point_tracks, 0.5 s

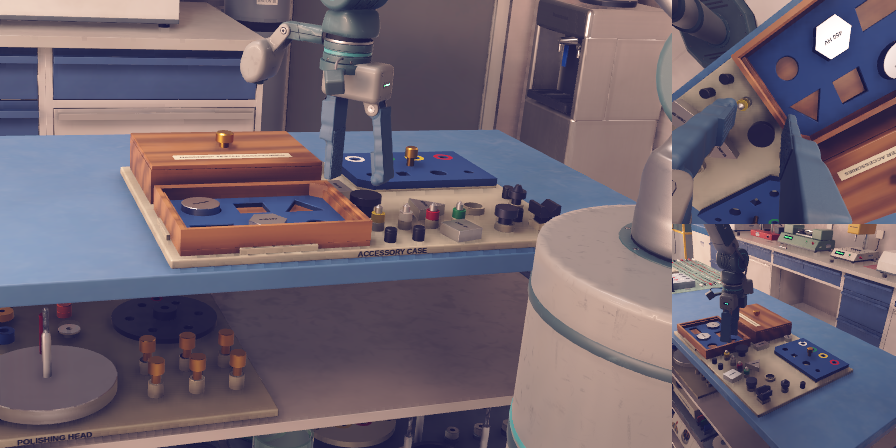R 2 -73 1348, -9 94 32, -87 -23 43, 57. Base. Camera 455, 8 -94 -33
0: (344.3, 79.7, 1.309)
1: (361.7, 174.4, 1.331)
2: (311.3, 162.5, 1.365)
base: (0.000, 0.000, 0.000)

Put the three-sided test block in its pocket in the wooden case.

0: (411.0, 84.2, 1.378)
1: (422.7, 175.5, 1.393)
2: (381.4, 161.4, 1.443)
